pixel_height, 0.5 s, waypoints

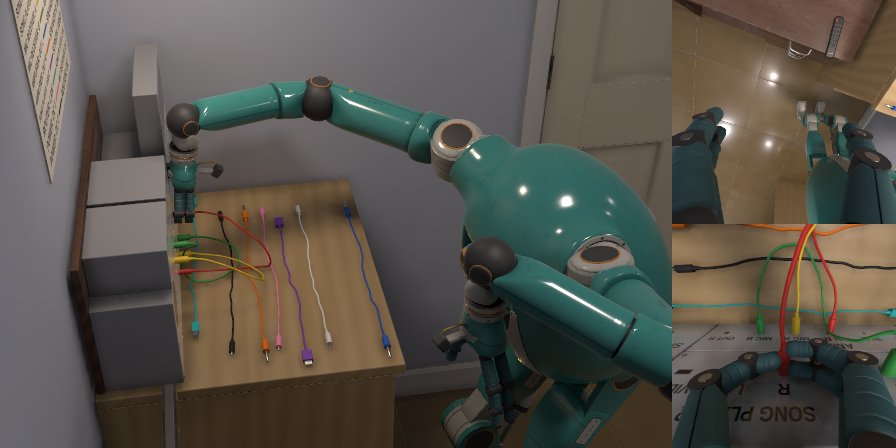R -345 1174 1675, -12 99 -2, 21 1 -98, 4, tips 0 -11 128, 12 9 130, -12 10 130. L 203 1043 1037, 0 100 0, -42 0 91, 126, tips 0 75 145, 12 -74 147, -12 -74 147. Base. Camera 1305, -1 58 81, 100 1 0

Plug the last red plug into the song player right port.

R192203154499511501515t500492501i500508501m500509500 L474383261500500500500 B500500500
